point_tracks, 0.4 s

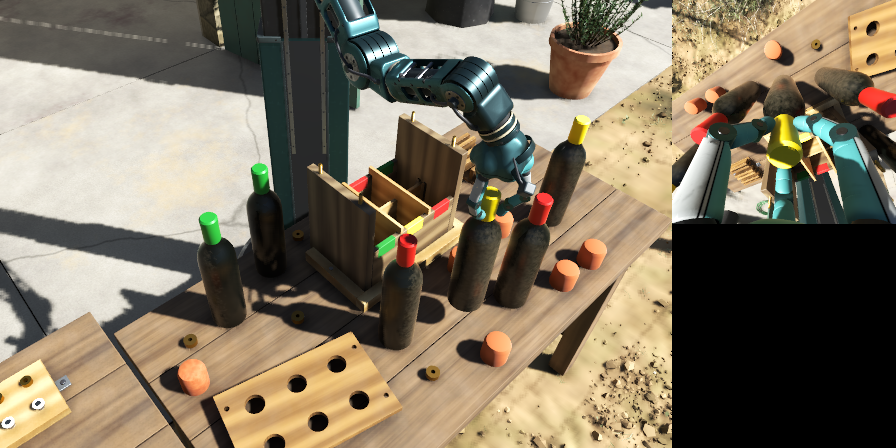R 268 -31 1011, 0 70 72, -95 -22 22, 26, tips 0 -20 152, 18 11 152, -19 11 153. Base. Camera 1037, 0 -70 -72
0: (501.7, 151.5, 0.925)
1: (500.9, 208.1, 1.006)
2: (474.7, 202.5, 1.016)
3: (0.000, -0.020, 0.152)
4: (0.018, 0.011, 0.152)
5: (-0.019, 0.011, 0.153)
base: (0.000, 0.000, 0.000)

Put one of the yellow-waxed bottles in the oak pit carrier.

0: (502.4, 145.1, 0.918)
1: (497.4, 201.8, 1.000)
2: (479.4, 197.9, 1.007)
3: (0.000, 0.003, 0.139)
4: (-0.011, -0.006, 0.132)
5: (0.012, -0.007, 0.131)
